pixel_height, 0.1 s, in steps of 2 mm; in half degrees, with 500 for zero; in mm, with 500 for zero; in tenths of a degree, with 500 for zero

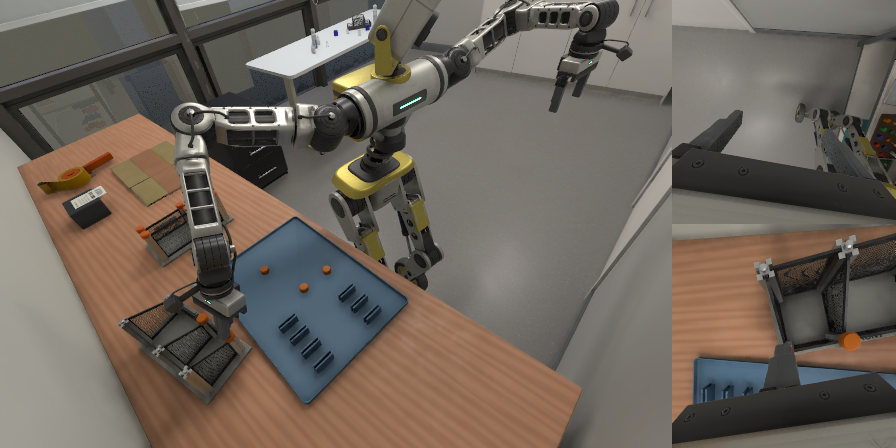R -332 625 327, -18 94 -29, -85 0 52, 0. L 600 481 900, 0 100 0, -81 0 -59, 110. Base. Camera 1551, -9 70 71, 99 13 0

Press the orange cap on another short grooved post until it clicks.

R221330468500500500540 L565099535 B500500500
